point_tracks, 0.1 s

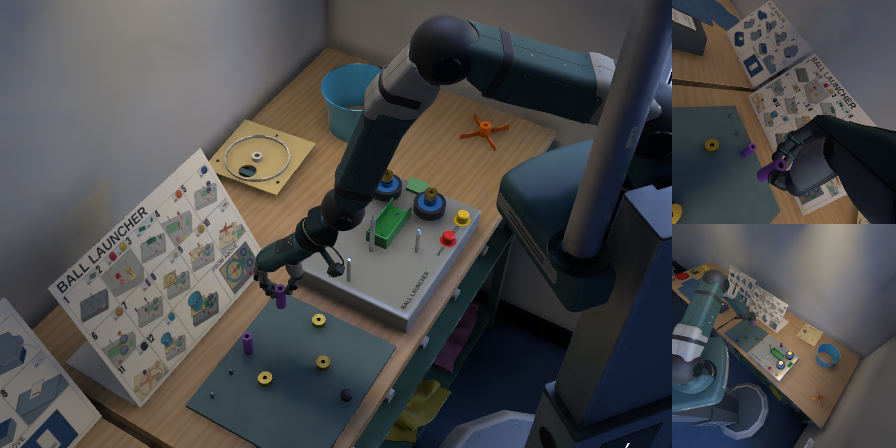R -104 121 1574, -1 68 74, -100 -3 1, 11, tips 15 32 124, 24 58 125, 6 58 125. Base. Camera 2249, 0 -68 -74
0: (276.5, 245.6, 1.486)
1: (287.4, 288.2, 1.574)
2: (270.7, 287.6, 1.574)
3: (0.015, 0.032, 0.124)
4: (0.024, 0.058, 0.125)
5: (0.006, 0.058, 0.125)
base: (0.000, 0.000, 0.000)

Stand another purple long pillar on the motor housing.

0: (299.6, 225.7, 1.501)
1: (306.6, 269.1, 1.588)
2: (296.1, 268.2, 1.590)
3: (0.017, 0.044, 0.121)
4: (0.022, 0.051, 0.123)
5: (0.006, 0.054, 0.123)
